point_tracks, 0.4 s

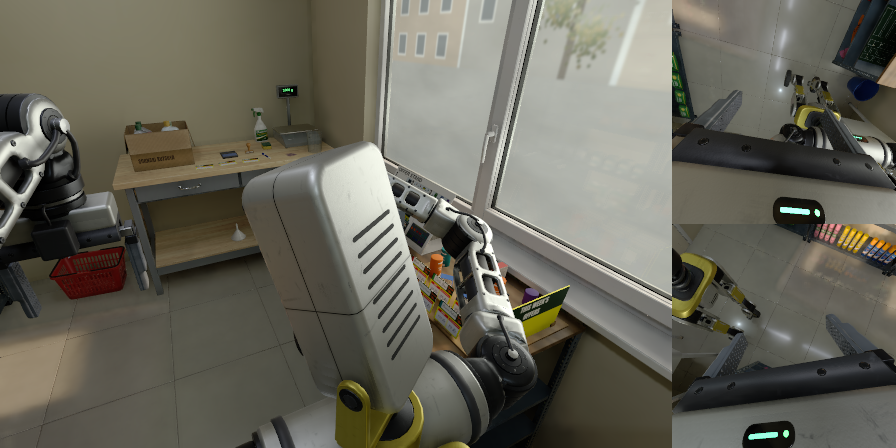R -44 61 819, -44 90 -4, -84 -40 36, 110. L -314 86 453, 0 88 48, 90 -21 38, 110. Base. Camera 874, 0 -88 -48
0: (338.8, 202.8, 0.823)
1: (339.9, 261.8, 0.795)
2: (293.4, 237.8, 0.842)
10: (52.8, 205.7, 0.396)
11: (145.1, 277.2, 0.478)
12: (26.0, 305.8, 0.429)
base: (0.000, 0.000, 0.000)

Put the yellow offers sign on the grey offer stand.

0: (385.0, 213.0, 0.895)
1: (368.5, 261.1, 0.838)
2: (342.4, 239.7, 0.945)
10: (53.1, 205.8, 0.396)
11: (145.3, 277.3, 0.477)
12: (26.2, 305.9, 0.428)
